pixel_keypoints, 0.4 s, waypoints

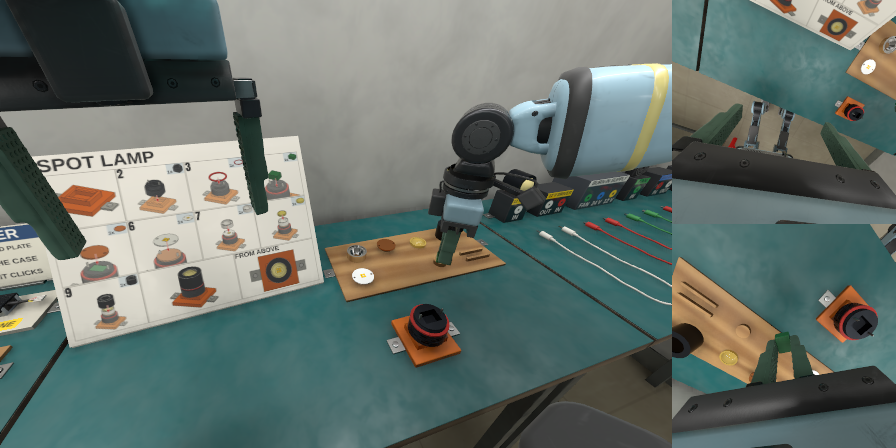R 199 51 450, 0 85 53, -36 50 -79, 19. L -118 -7 179, 0 85 53, 88 -25 40, 110. Base. Camera 378, 0 -85 -53

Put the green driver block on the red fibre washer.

R624474323599564353608586348 L249152499 B500500500
